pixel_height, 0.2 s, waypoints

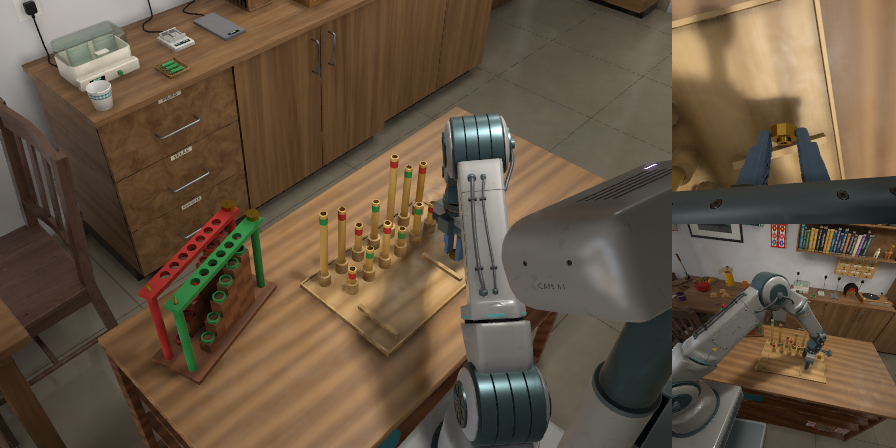R 273 1070 1027, 4 99 -12, 58 -12 -80, 24. Base. Camera 1119, 0 69 72, 100 0 0

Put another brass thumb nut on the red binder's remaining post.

R458252045533506458476 B500500500
